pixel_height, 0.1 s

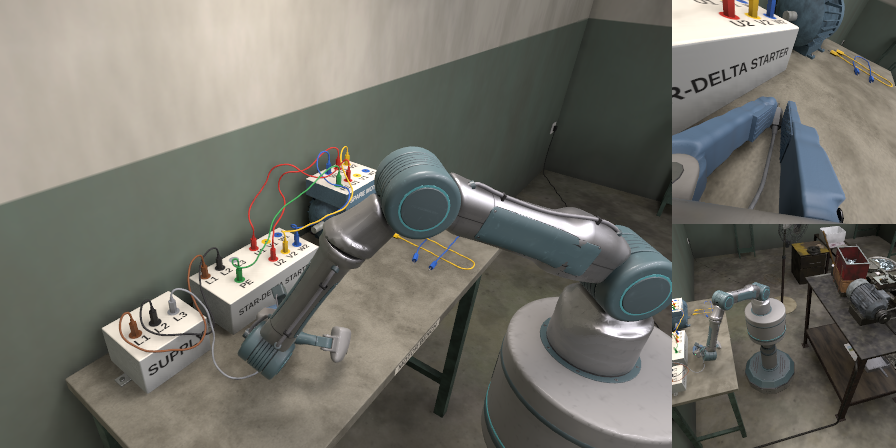R -47 694 785, 19 39 90, 98 -1 -21, 11. Base. Camera 731, 2 52 86, 100 -4 0

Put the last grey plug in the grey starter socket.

R292297086500500500489 B500500500
